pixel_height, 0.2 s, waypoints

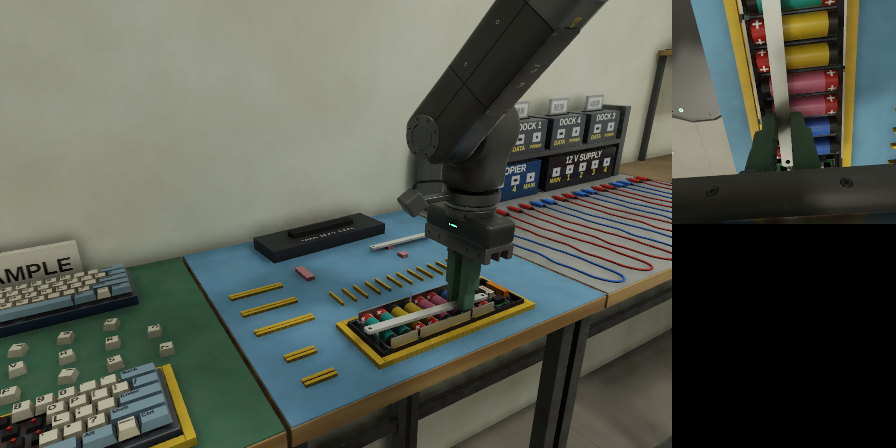R 162 303 545, -2 100 -1, -48 0 88, 11. Base. Camera 337, -1 34 94, 100 2 0

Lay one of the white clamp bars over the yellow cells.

R459298031500500499496 B500500500
